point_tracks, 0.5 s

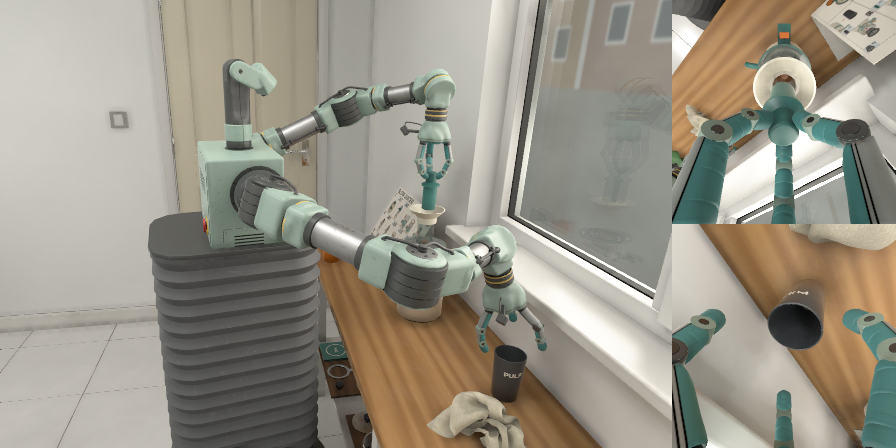R 403 255 1052, 32 88 36, -61 -10 79, 121, tips 0 -69 147, 59 34 147, -59 34 146. L 272 -145 1321, -1 95 33, 1 -32 95, 23, tips 0 18 147, 16 -10 146, -19 -11 147. Base. Camera 740, 2 -95 -32
0: (501.5, 291.3, 1.009)
1: (541.2, 344.0, 0.997)
2: (484.9, 326.2, 1.108)
3: (0.000, -0.069, 0.147)
4: (0.059, 0.034, 0.147)
5: (-0.059, 0.034, 0.146)
10: (433.6, 130.0, 1.282)
11: (428.7, 170.7, 1.341)
12: (431.4, 174.0, 1.300)
13: (0.000, 0.018, 0.147)
14: (0.016, -0.010, 0.146)
15: (-0.019, -0.011, 0.147)
base: (0.000, 0.000, 0.000)

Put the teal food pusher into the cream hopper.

0: (501.5, 291.1, 1.010)
1: (541.2, 343.9, 0.997)
2: (484.7, 326.0, 1.108)
4: (0.060, 0.035, 0.147)
10: (433.3, 132.2, 1.285)
11: (429.0, 173.3, 1.337)
12: (430.8, 175.5, 1.310)
13: (0.000, 0.009, 0.143)
14: (0.006, -0.004, 0.141)
15: (-0.007, -0.003, 0.141)
